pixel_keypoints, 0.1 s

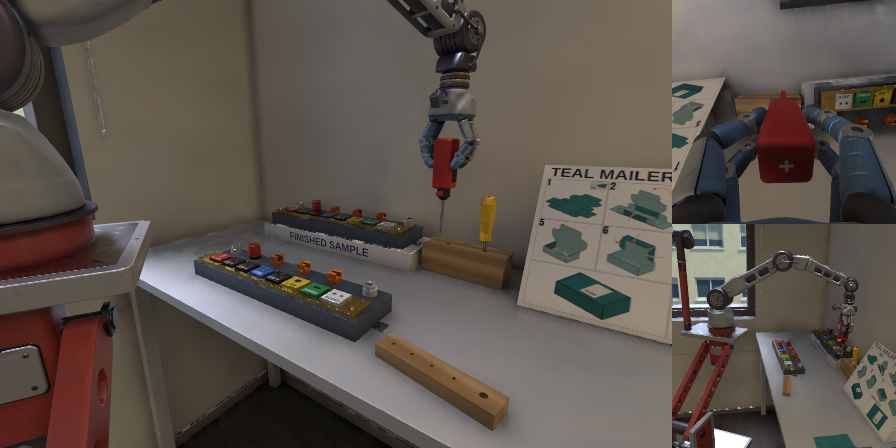R 244 -136 723, -2 97 25, -76 -17 63, 34, tips 19 -24 145, 18 26 146, -18 25 145, -18 -23 145. Camera 324, -1 -97 -25

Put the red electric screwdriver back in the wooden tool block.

R622329538625412546608411532t499542474i500442458m501443456r500554460
